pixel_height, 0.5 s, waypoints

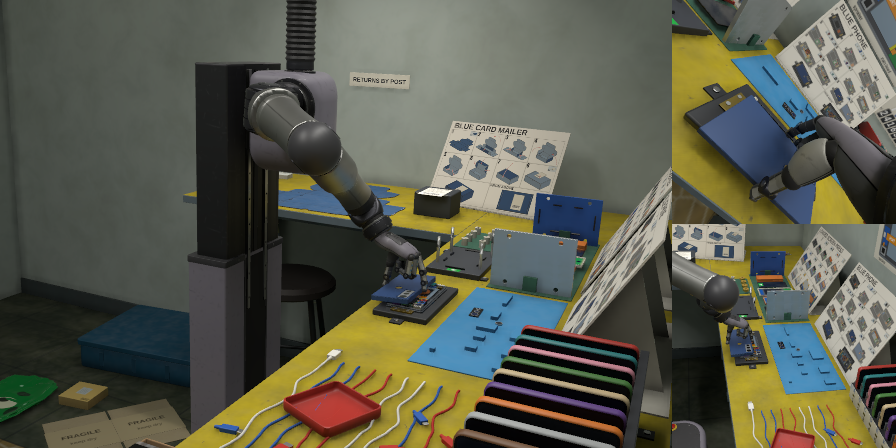R 160 478 1425, 7 100 -3, 88 -7 -46, 51, tips 13 -4 105, 13 81 106, 5 37 53, -8 35 48. Base. Camera 515, 1 24 97, 100 -4 0

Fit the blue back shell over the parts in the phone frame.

R417284042504497507485t500513502i500486501m500500500r500500499
